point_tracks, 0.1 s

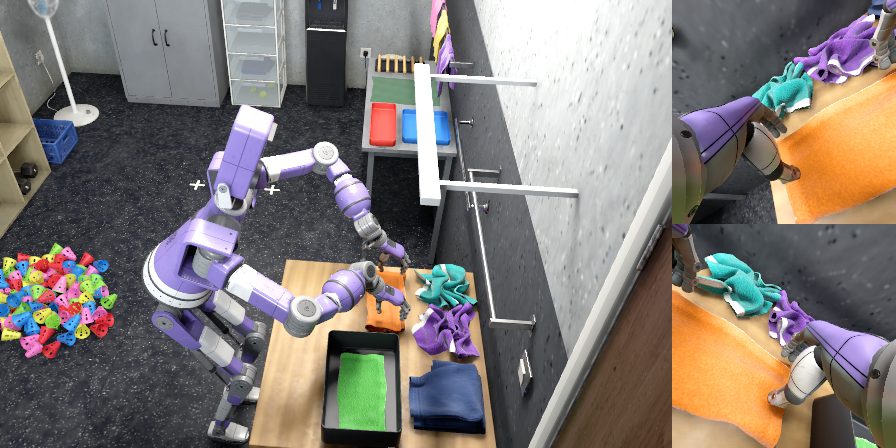R 187 298 2018, -2 75 66, 100 7 -5, 60, tips 15 9 124, 21 84 125, 4 84 125, -13 84 122. L 206 168 2168, -2 75 66, -100 -7 5, 60, tips 15 -9 124, 21 -84 126, 4 -84 126, -12 -85 122. Base. Camera 2391, 2 -75 -66
0: (392.5, 286.2, 1.940)
1: (378.0, 309.4, 2.020)
2: (401.4, 311.1, 2.016)
3: (0.015, 0.009, 0.124)
4: (0.021, 0.084, 0.125)
5: (0.004, 0.084, 0.125)
6: (-0.013, 0.084, 0.122)
10: (394.0, 244.9, 2.089)
11: (380.3, 268.0, 2.170)
12: (402.1, 269.5, 2.166)
13: (0.015, -0.009, 0.124)
14: (0.021, -0.084, 0.126)
15: (0.004, -0.084, 0.126)
16: (-0.012, -0.085, 0.122)
base: (0.000, 0.000, 0.000)

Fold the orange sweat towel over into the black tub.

0: (392.5, 286.4, 1.940)
1: (379.0, 309.6, 2.021)
2: (400.3, 311.2, 2.017)
3: (0.015, 0.015, 0.124)
4: (0.021, 0.079, 0.125)
5: (0.004, 0.079, 0.125)
6: (-0.013, 0.079, 0.122)
10: (394.3, 245.3, 2.091)
11: (381.5, 268.3, 2.172)
12: (401.5, 269.8, 2.168)
13: (0.015, -0.015, 0.124)
14: (0.021, -0.079, 0.126)
15: (0.004, -0.079, 0.126)
16: (-0.012, -0.080, 0.122)
